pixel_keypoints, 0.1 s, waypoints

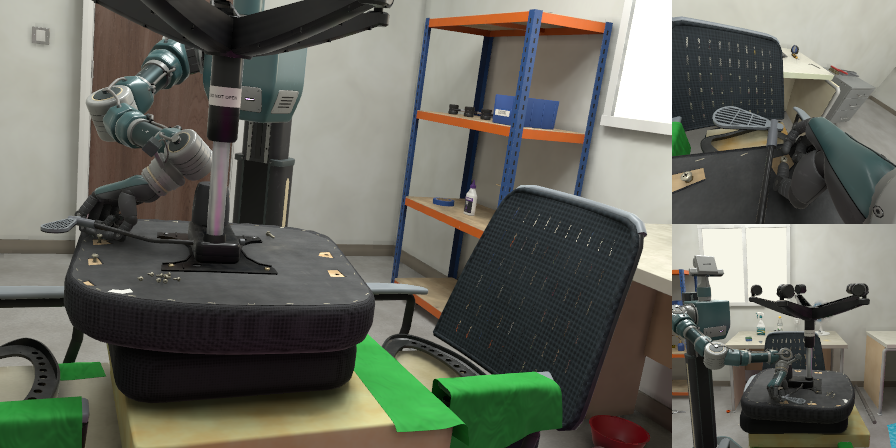R -419 30 1205, -29 94 -19, -94 -24 24, 4, tips 16 33 106, 21 61 108, 6 44 74, -10 41 66, -21 40 59. Camera 1144, 11 -97 -21

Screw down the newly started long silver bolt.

R286429500268525501258521500t494506500i504493499m500500500r500500499l500500499
